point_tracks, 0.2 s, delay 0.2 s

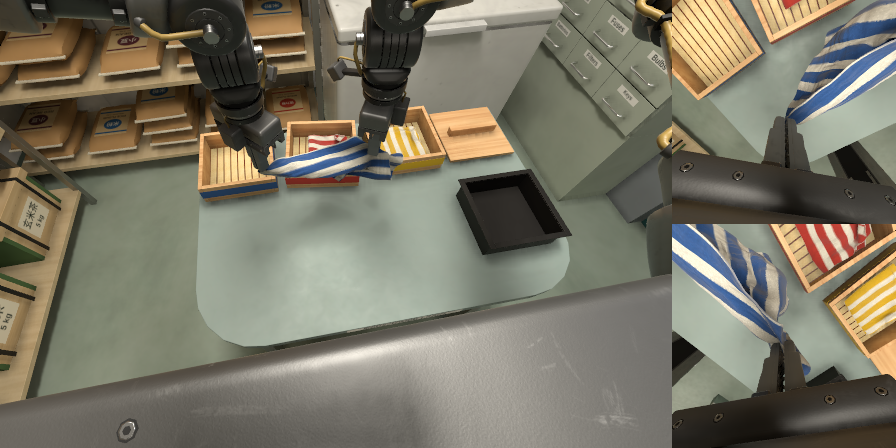R 74 -150 601, 0 49 87, 30 -83 47, 4. L -142 -115 581, 0 49 87, 81 51 -28, 2. Camera 682, 0 -49 -87
0: (381.3, 92.9, 0.497)
1: (371.8, 150.3, 0.595)
2: (374.8, 141.6, 0.607)
10: (242.7, 110.2, 0.476)
11: (263.7, 164.4, 0.578)
12: (255.1, 159.1, 0.584)

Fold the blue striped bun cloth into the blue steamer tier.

0: (381.4, 93.1, 0.497)
1: (372.1, 149.7, 0.597)
2: (374.7, 142.4, 0.606)
10: (243.0, 110.3, 0.477)
11: (263.5, 164.2, 0.579)
12: (255.6, 159.3, 0.584)
